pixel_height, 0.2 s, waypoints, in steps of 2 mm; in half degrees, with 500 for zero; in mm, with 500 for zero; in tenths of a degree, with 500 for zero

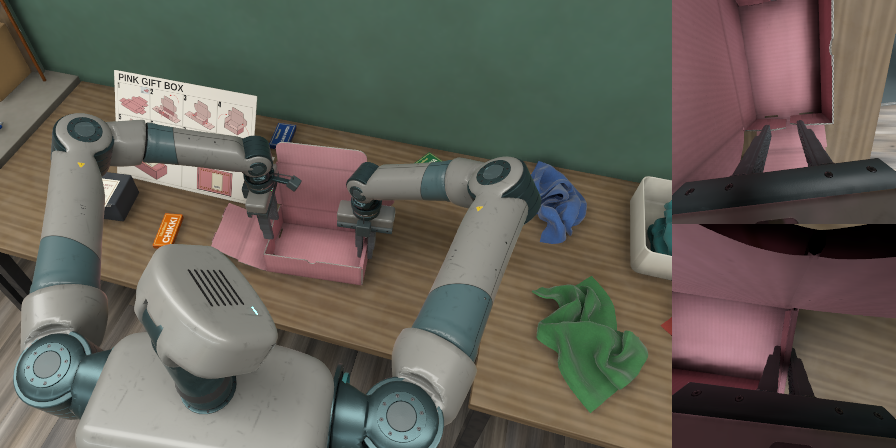R 38 1157 814, 0 100 0, 98 0 -20, 13. L -198 1111 869, 1 100 5, -16 6 -99, 48. Base. Camera 1972, -2 79 62, 100 3 0

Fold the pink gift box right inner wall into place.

R365251407500500499493 L270226426500500500501 B500500500
